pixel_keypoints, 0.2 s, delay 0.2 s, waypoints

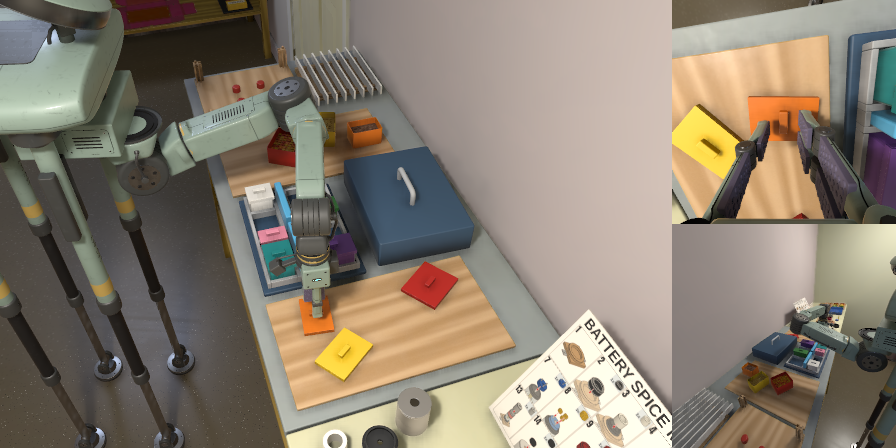R -42 162 1291, 1 71 70, -17 -69 70, 33. Base. Camera 1082, -1 -71 -70

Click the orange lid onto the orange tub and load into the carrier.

R477564508481636508477606507 B500500500
